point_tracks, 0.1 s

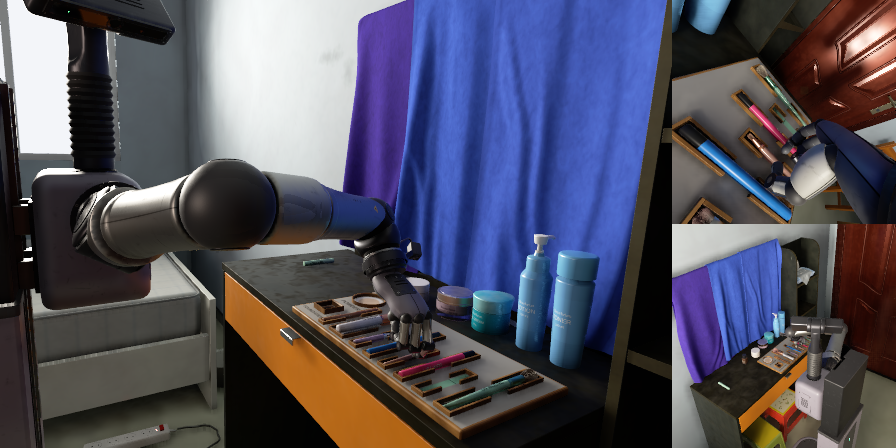R 102 184 637, -4 98 18, 44 17 -88, 7, tips 15 25 90, 15 53 91, 6 37 61, -8 34 55. Base. Camera 1061, 3 -98 -18
0: (412.9, 271.3, 0.616)
1: (401.7, 349.4, 0.649)
2: (413.0, 357.6, 0.625)
3: (0.015, 0.025, 0.090)
4: (0.015, 0.053, 0.091)
5: (0.006, 0.037, 0.061)
6: (-0.008, 0.034, 0.055)
base: (0.000, 0.000, 0.000)

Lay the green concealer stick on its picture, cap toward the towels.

0: (409.7, 257.2, 0.625)
1: (398.2, 335.0, 0.657)
2: (410.3, 342.3, 0.635)
5: (0.006, 0.036, 0.062)
